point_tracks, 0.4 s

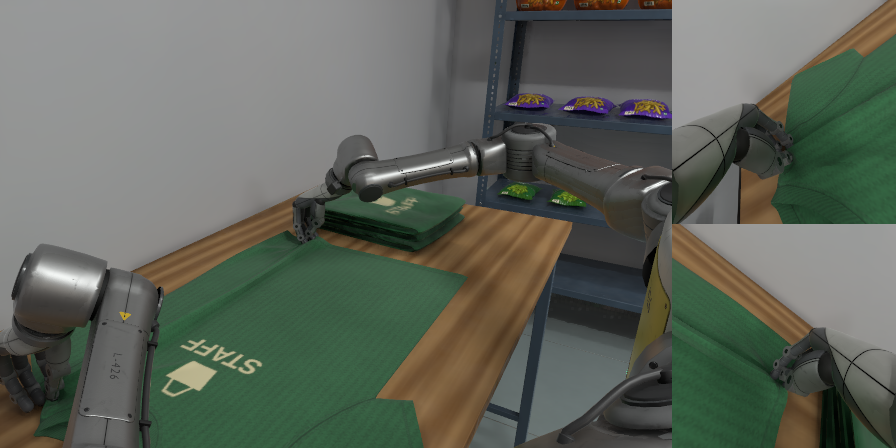R -58 36 1186, -1 93 37, -85 -20 48, 0, tips 22 64 126, 31 56 134, 6 52 131, -11 55 131. L -382 227 688, -2 93 37, 85 21 -48, 0, tips 19 -51 131, 30 -61 135, 7 -59 134, -11 -56 131. Base. Camera 475, 0 -93 -36
0: (309.5, 188.7, 1.142)
1: (313.4, 239.4, 1.181)
2: (306.2, 237.5, 1.191)
3: (0.022, 0.064, 0.126)
4: (0.031, 0.056, 0.134)
5: (0.006, 0.052, 0.131)
6: (-0.011, 0.055, 0.131)
10: (31.0, 315.6, 0.644)
11: (53.4, 395.8, 0.684)
12: (44.6, 390.3, 0.693)
13: (0.019, -0.051, 0.131)
14: (0.030, -0.061, 0.135)
15: (0.007, -0.059, 0.134)
16: (-0.011, -0.056, 0.131)
base: (0.000, 0.000, 0.000)

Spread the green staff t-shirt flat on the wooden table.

0: (309.4, 188.4, 1.141)
1: (313.4, 239.2, 1.181)
2: (306.2, 237.3, 1.190)
3: (0.022, 0.079, 0.116)
4: (0.022, 0.041, 0.127)
5: (0.005, 0.049, 0.130)
6: (-0.011, 0.054, 0.131)
10: (31.4, 315.2, 0.645)
11: (53.8, 395.5, 0.684)
12: (45.0, 390.1, 0.694)
13: (0.022, -0.079, 0.116)
14: (0.022, -0.041, 0.126)
15: (0.006, -0.050, 0.130)
